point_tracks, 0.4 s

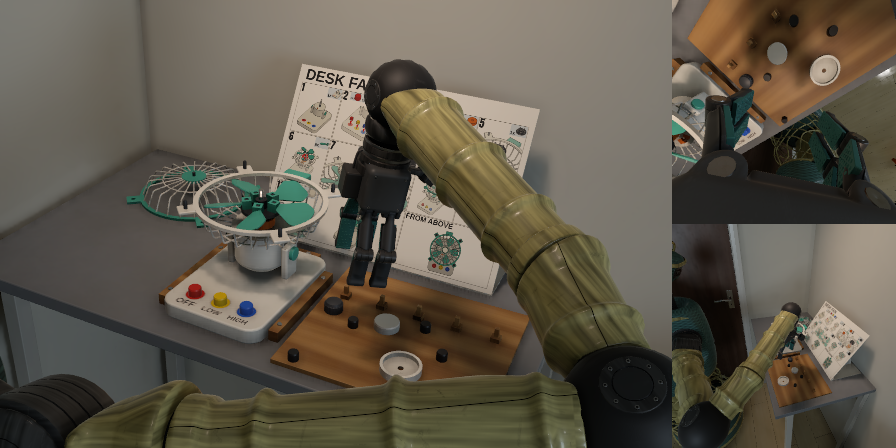R 33 46 1096, -20 87 45, 16 48 -86, 83. Camera 1543, 4 -87 -49
0: (379.6, 177.0, 1.042)
1: (352.8, 238.3, 1.140)
2: (367.2, 278.6, 1.052)

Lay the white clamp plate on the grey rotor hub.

0: (404.8, 243.5, 1.031)
1: (407.4, 301.3, 1.132)
2: (382.6, 342.6, 1.048)
